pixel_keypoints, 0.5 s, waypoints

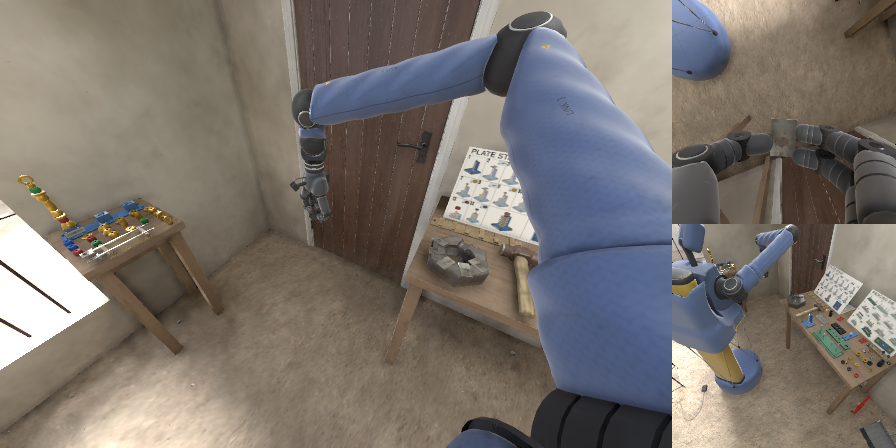R -68 -31 805, -1 78 63, -53 -54 66, 23, tips 0 -24 159, 15 21 160, -15 21 161. Base. Head -14 38. Camera 1383, 0 -78 -62

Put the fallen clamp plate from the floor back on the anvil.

R479442500482488506478483494t500504498i500498499m500497499 B502499321
